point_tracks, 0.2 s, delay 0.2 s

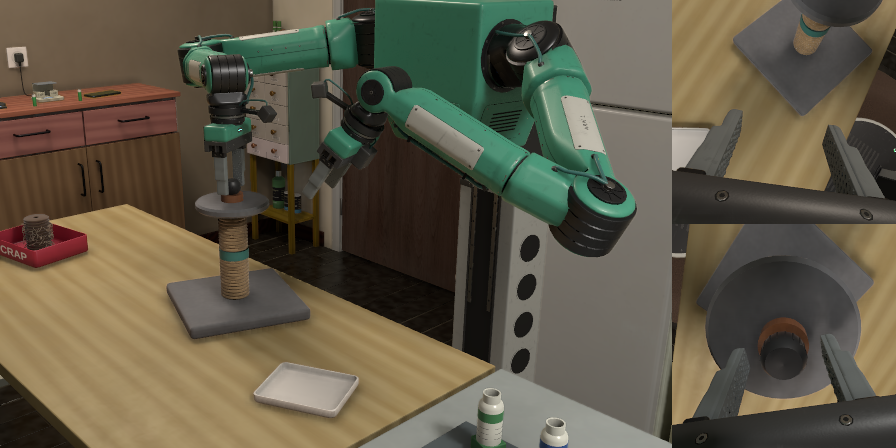R -202 -77 1503, 1 95 31, -32 29 -90, 60. L -25 -67 1350, -49 70 52, 48 -28 83, 67. Base. Camera 659, 0 -95 -32
0: (226.9, 121.0, 1.467)
1: (238.8, 177.9, 1.539)
2: (220.6, 188.2, 1.468)
10: (355.7, 131.1, 1.287)
11: (333.0, 178.1, 1.386)
12: (307.9, 190.2, 1.314)
base: (0.000, 0.000, 0.000)

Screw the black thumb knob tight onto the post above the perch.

0: (226.8, 114.2, 1.463)
1: (239.4, 171.6, 1.535)
2: (219.9, 181.5, 1.464)
10: (355.8, 131.0, 1.288)
11: (333.1, 178.1, 1.386)
12: (308.0, 190.2, 1.314)
